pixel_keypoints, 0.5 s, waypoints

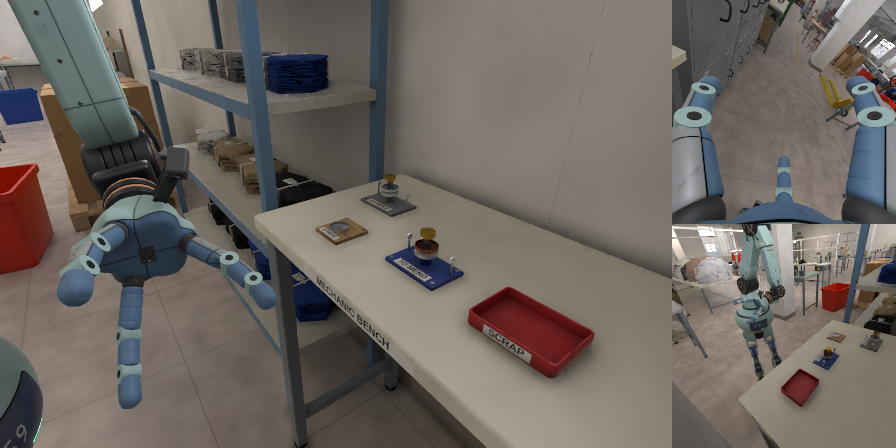R -136 83 301, 48 61 -63, -87 24 -43, 142, tips 0 -82 147, 71 41 147, -71 41 147. Base. Camera 390, -3 -89 -46

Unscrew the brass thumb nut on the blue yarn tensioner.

R313513505432607506217714507 B545507500
